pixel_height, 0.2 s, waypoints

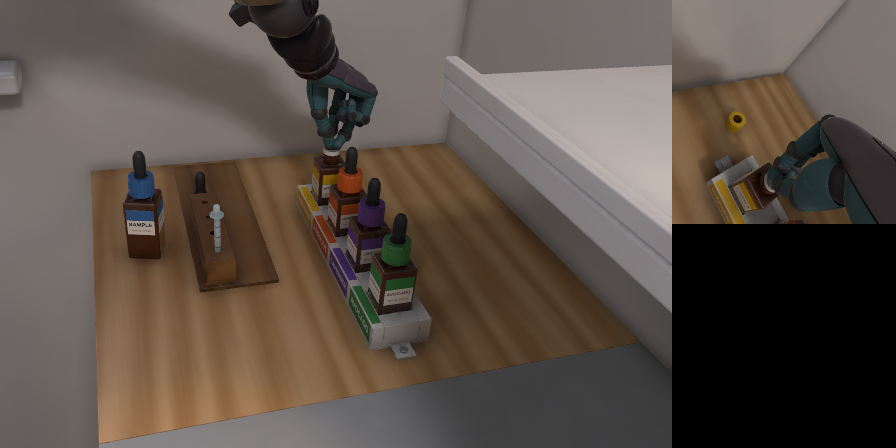R 21 408 868, 0 100 0, 68 0 73, 0, tips 14 44 124, 23 49 125, 7 51 124, -10 40 58, -21 40 53. Base. Camera 534, 4 53 85, 100 -7 0

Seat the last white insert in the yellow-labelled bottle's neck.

R332125146500500500500t501505497i500502500m500501499r500500501l500500500 B500500500
